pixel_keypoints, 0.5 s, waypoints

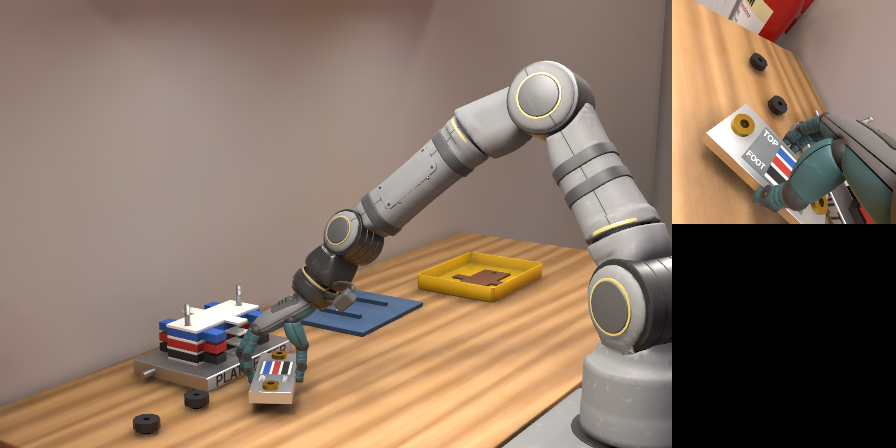R -82 204 1405, 0 98 22, -100 0 3, 50, tips 13 8 105, 17 71 105, 3 71 105. Base. Camera 1337, 0 -98 -22

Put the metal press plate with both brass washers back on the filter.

R398469535418596529383591540t503535491i500475495m500487497 B500500500
